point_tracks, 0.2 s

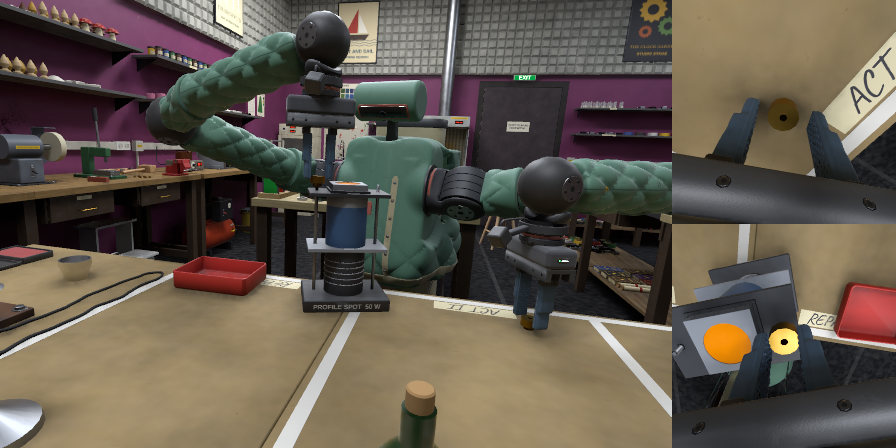R -31 -90 684, -5 98 19, -99 -2 -16, 24. L 314 146 647, -4 98 19, -12 -20 97, 44. Base. Camera 280, 4 -98 -19
0: (319.8, 97.4, 0.662)
1: (329.7, 170.9, 0.688)
2: (303.9, 169.8, 0.681)
10: (539.8, 241.3, 0.624)
11: (517.9, 305.3, 0.679)
12: (541.5, 322.0, 0.616)
base: (0.000, 0.000, 0.000)

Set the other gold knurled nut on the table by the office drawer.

0: (320.0, 94.8, 0.661)
1: (328.8, 168.3, 0.687)
2: (305.7, 167.4, 0.681)
10: (539.9, 238.0, 0.623)
11: (517.9, 302.4, 0.678)
12: (541.6, 318.8, 0.615)
